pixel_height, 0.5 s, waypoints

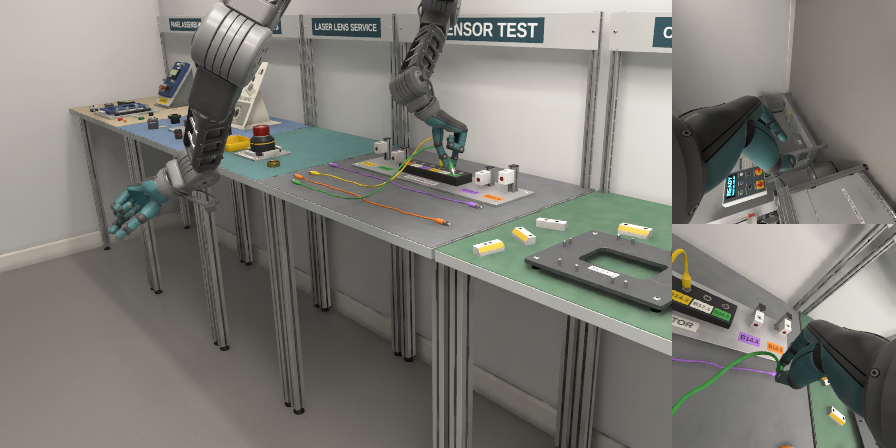R 262 423 1601, 2 100 -10, 96 1 27, 0, tips 14 38 125, 18 58 127, 7 45 63, -10 43 55. L -470 439 1255, -67 58 -45, 56 0 -83, 15, tips 15 -26 124, 15 -68 126, 6 -44 75, -10 -40 66. Base. Camera 539, -2 34 94, 100 6 0

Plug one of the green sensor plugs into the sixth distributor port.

R457149114554524508500t504514496i500484495m500500500r500500500 L117230100500500500499t500500500i500500500m500500500r500500499 B500500500
